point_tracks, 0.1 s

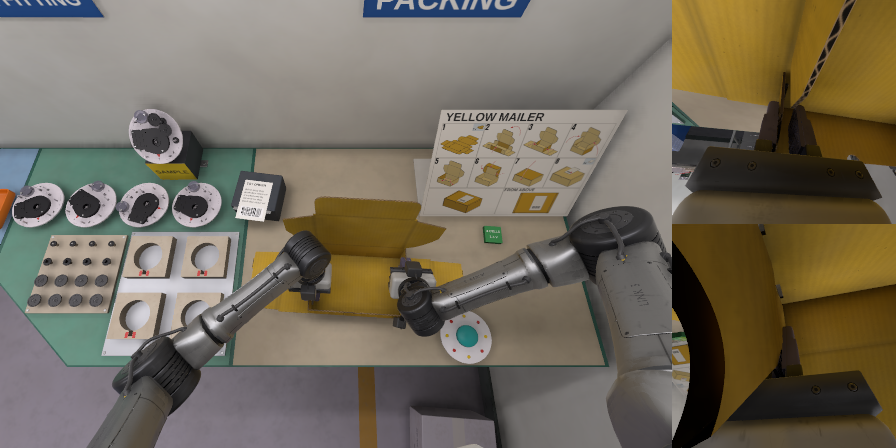R 172 105 784, 3 -38 92, -100 -4 1, 2. L -59 166 771, -1 61 79, 100 4 -2, 16. Base. Head -11 69. Camera 834, 0 -36 -93
0: (414.3, 294.1, 0.673)
1: (408.9, 265.7, 0.784)
2: (399.8, 265.3, 0.784)
10: (308.0, 266.5, 0.676)
11: (318.2, 291.2, 0.771)
12: (303.4, 290.5, 0.771)
base: (0.000, 0.000, 0.000)
head: (-0.199, 1.198)

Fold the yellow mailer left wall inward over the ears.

0: (413.7, 296.1, 0.678)
1: (408.3, 267.0, 0.787)
2: (400.3, 266.6, 0.788)
10: (304.9, 260.6, 0.652)
11: (315.8, 286.4, 0.748)
12: (300.5, 285.7, 0.748)
head: (-0.202, 1.197)
